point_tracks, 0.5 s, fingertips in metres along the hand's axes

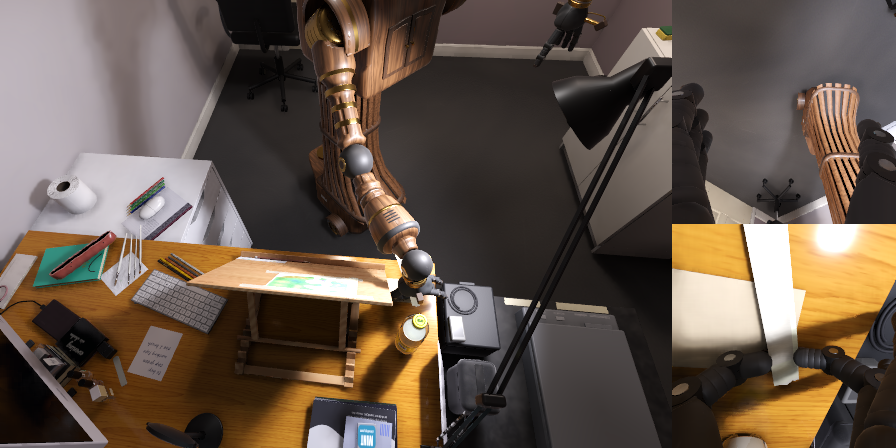R 233 218 1043, 15 50 85, 97 -22 -4, 16, tips 0 -19 127, 23 91 138, 0 15 130, -23 91 138. L 687 -545 1092, 3 52 85, -78 55 -31, 126, tips 0 76 145, 23 -74 147, 0 -74 147, -23 -74 147. Camera 1752, -3 -52 -85
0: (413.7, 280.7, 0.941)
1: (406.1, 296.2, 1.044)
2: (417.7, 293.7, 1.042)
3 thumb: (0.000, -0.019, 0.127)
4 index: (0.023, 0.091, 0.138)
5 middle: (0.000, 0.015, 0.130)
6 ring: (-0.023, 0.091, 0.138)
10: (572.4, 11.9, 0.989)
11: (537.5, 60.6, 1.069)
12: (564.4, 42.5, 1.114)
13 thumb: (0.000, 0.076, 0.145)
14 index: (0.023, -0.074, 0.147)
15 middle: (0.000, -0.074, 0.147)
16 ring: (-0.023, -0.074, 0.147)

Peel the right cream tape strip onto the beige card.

0: (417.8, 277.8, 0.928)
1: (409.6, 293.8, 1.030)
2: (416.1, 292.6, 1.030)
3 thumb: (0.000, -0.018, 0.128)
5 middle: (0.000, 0.010, 0.128)
10: (572.5, 12.1, 0.989)
11: (537.7, 60.9, 1.069)
12: (564.5, 42.7, 1.114)
